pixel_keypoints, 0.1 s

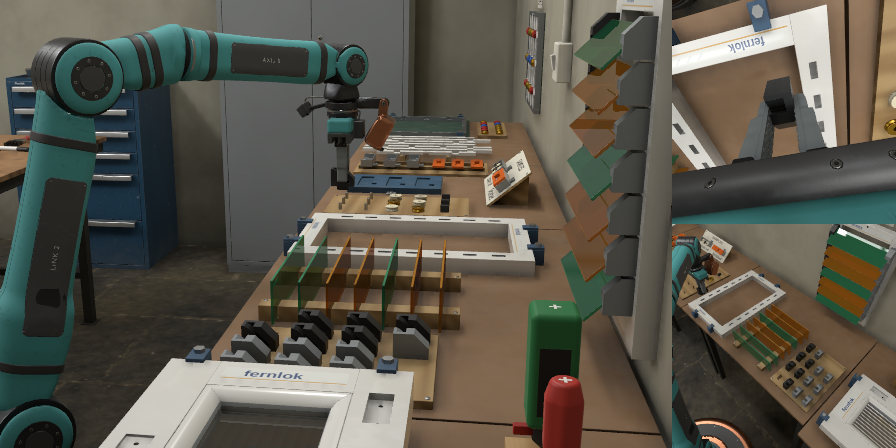R 15 -103 1744, 1 97 25, 15 -25 96, 21. Base. Camera 483, -1 -97 -26

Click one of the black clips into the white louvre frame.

R510356525509441531511438520 B500500500
